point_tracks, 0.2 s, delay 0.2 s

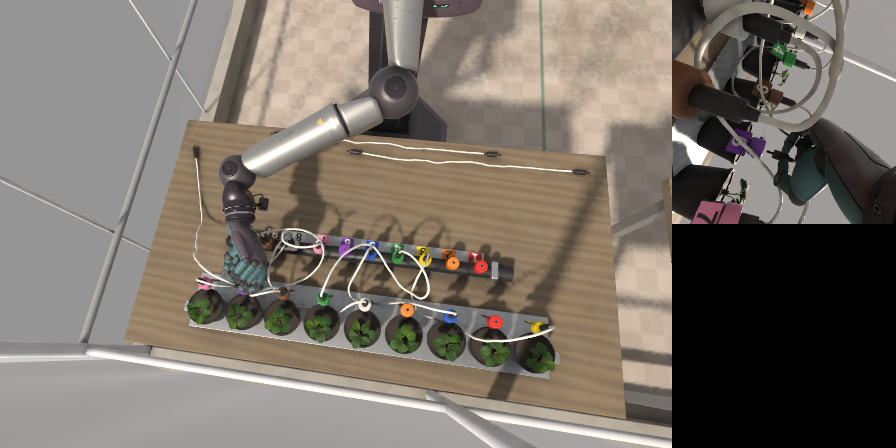R -205 132 782, -49 87 5, 81 47 -34, 0, tips 17 35 106, 20 56 108, 7 45 63, -10 43 56, -22 42 51. Base. Camera 909, -7 -31 -95
0: (261.4, 236.8, 0.775)
1: (229.3, 286.0, 0.785)
2: (236.6, 291.4, 0.778)
3: (0.017, 0.035, 0.106)
4: (0.020, 0.056, 0.108)
5: (0.007, 0.045, 0.063)
6: (-0.010, 0.043, 0.056)
7: (-0.022, 0.042, 0.051)
base: (0.000, 0.000, 0.000)

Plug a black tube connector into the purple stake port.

0: (263.3, 238.2, 0.785)
1: (231.7, 286.9, 0.794)
2: (238.7, 292.1, 0.787)
3: (0.019, 0.050, 0.097)
4: (0.022, 0.041, 0.098)
